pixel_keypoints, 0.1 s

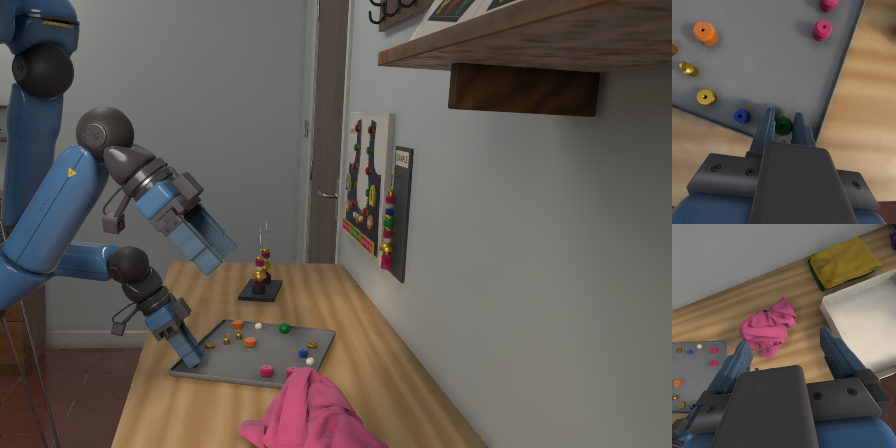R -166 42 908, 67 74 10, -3 16 -99, 94. L -285 266 1302, 53 83 17, 6 17 -98, 26. Camera 515, 5 -99 -16

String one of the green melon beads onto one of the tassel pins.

L324620499357694509359690490
